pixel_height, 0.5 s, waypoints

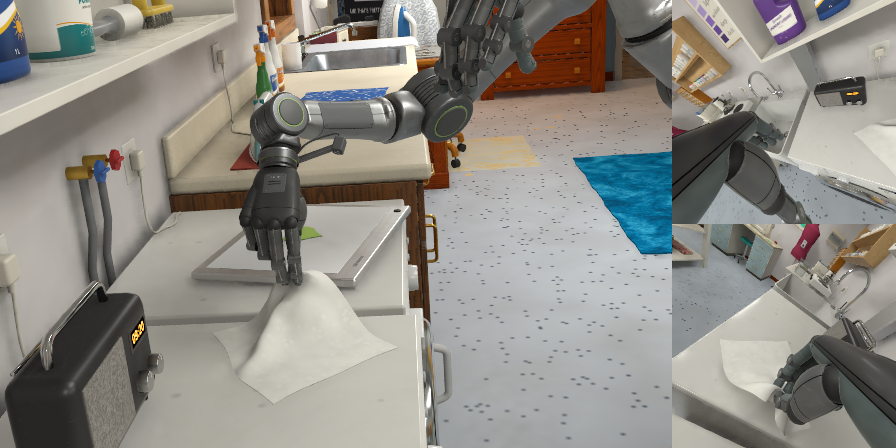R -107 470 1188, 0 100 -1, -11 -1 -99, 1, tips 19 48 146, 27 67 148, 7 66 148, -12 51 67, -26 49 61. L 157 141 915, 0 100 0, 76 0 65, 114, tips 18 13 147, 25 -124 148, 5 -124 149, -15 -125 145, -33 -123 122. Camera 563, -3 32 95, 100 8 0

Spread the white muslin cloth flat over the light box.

R304241099498504500499t500501500i500499499m500500499r500500500l501499500 L488068422500500500500
